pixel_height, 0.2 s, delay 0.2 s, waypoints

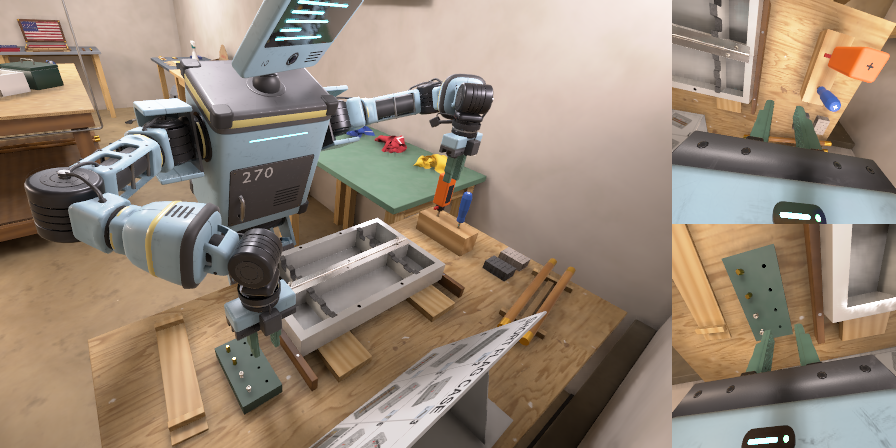R -100 537 405, 1 100 0, 80 -1 59, 30. L 346 370 852, -1 100 -1, 80 1 60, 28. Base. Camera 643, 3 54 84, 100 -6 0

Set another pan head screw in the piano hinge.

R246374076500500501500 L451175273
